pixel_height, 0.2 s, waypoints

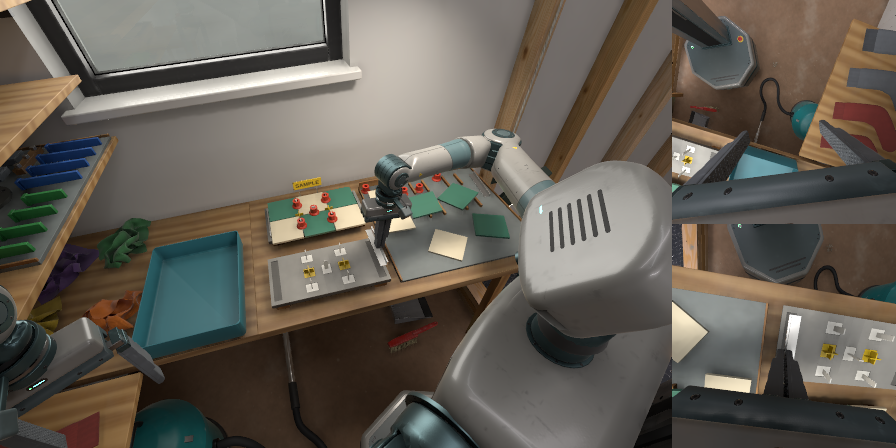R 88 714 629, -9 100 -1, -97 -9 -23, 3. L -373 502 137, 0 100 0, -76 0 -65, 128. Base. Camera 817, -4 70 71, 100 6 0

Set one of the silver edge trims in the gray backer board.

R377249069500501501497 L109405315 B500500500
